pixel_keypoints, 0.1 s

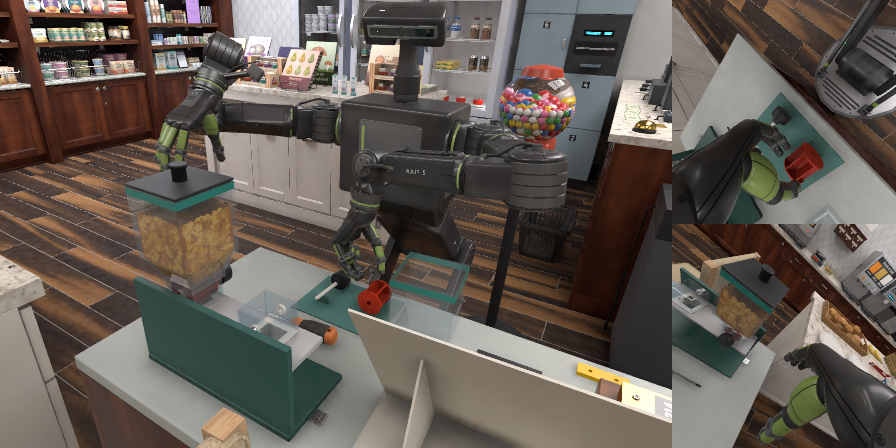R -269 -119 855, -2 90 43, -54 35 -77, 96, tips 15 -12 123, 21 106 124, 4 106 125, -13 107 122, -28 104 102. L 67 98 914, 32 95 -5, 73 -28 -63, 44, tips 15 -16 125, 24 -76 126, 6 -73 126, -10 -40 66, -22 -39 59. Base. Camera 563, 2 -90 -43

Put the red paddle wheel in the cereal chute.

R355315500385398500339420500 L514490500540567507523574494t500490500i500511500m500509500r500500500l500500499 B500500500
